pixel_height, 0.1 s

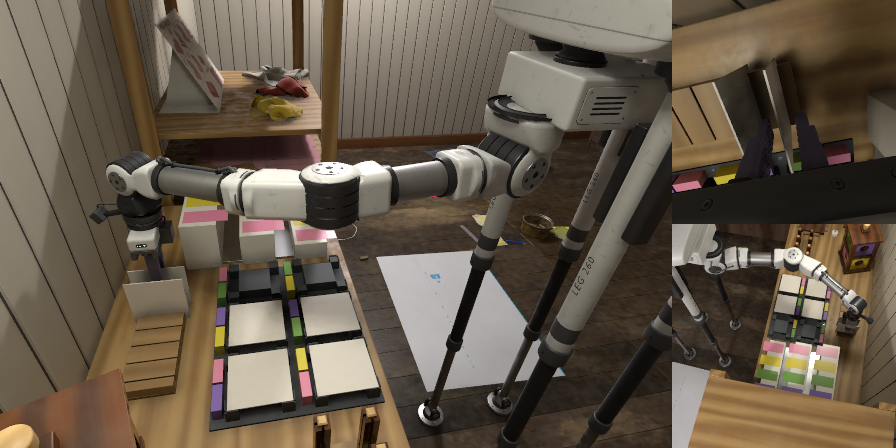R -348 550 635, -1 100 1, -20 -1 98, 24. Base. Camera 659, 2 55 83, 100 -4 0

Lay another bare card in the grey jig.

R157270109500500500476 B500500500
